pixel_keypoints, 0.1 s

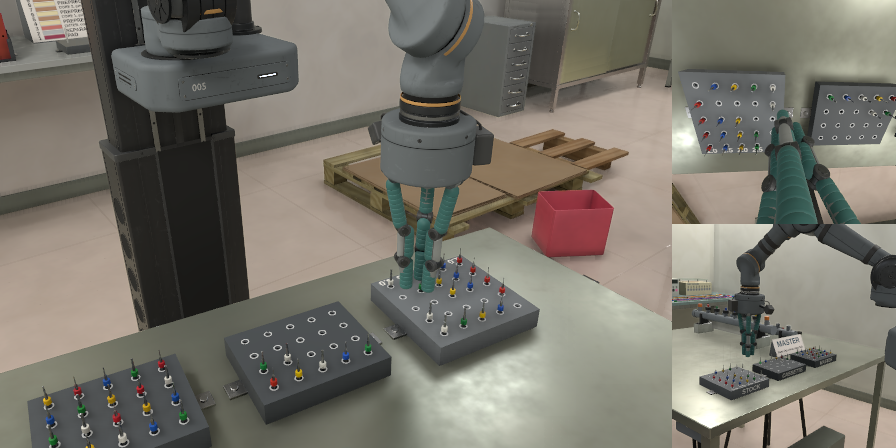R 100 64 720, 1 89 46, -29 44 -85, 15. Camera 484, -1 -89 -46

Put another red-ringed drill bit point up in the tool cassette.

R626429530619550528615572529
